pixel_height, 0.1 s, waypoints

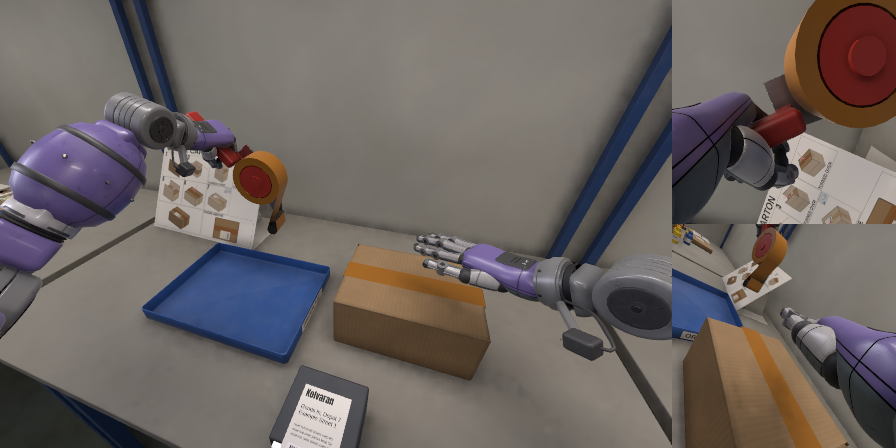R 201 340 319, -23 92 32, -54 -39 75, 29, tips 55 104 74, 26 141 100, 4 154 102, -18 145 97. L -272 208 608, -28 76 59, -65 30 -70, 0, tips 17 -39 124, 20 -40 100, 5 -37 67, -9 -33 63. Base. Head 23 32. Camera 518, 0 53 85, 100 0 0

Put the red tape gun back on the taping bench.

R452292179500500500499t500500500i500499500m500499501r500500500 L220160312499500498500t502486496i499505495m500498494r500500499 B503515501 E499499
